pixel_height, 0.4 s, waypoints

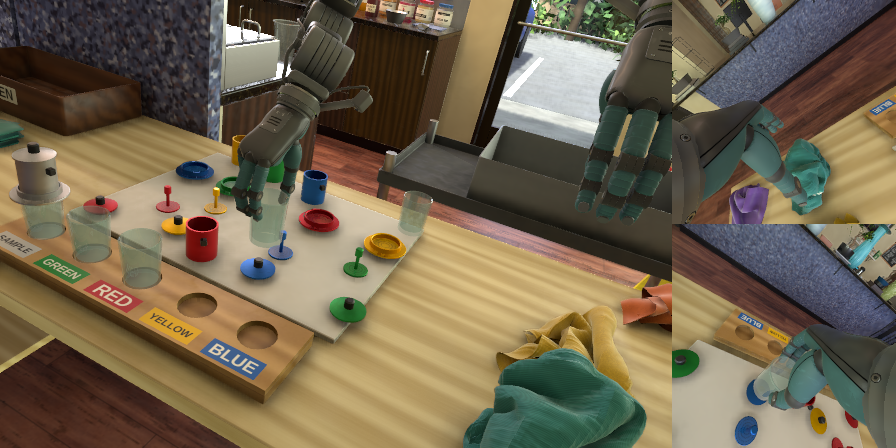R -48 337 636, 0 100 1, -59 1 -81, 48, tips 15 14 124, 24 77 125, 7 77 125, -10 42 56. L 266 148 414, 0 100 0, 45 0 89, 96, tips 15 12 123, 21 -106 124, 4 -106 125, -13 -107 122. Camera 471, 8 49 87, 99 -15 0

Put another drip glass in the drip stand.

R221229128499500500485t501514498i499492499m500492498r500500500 L594179323500500500500
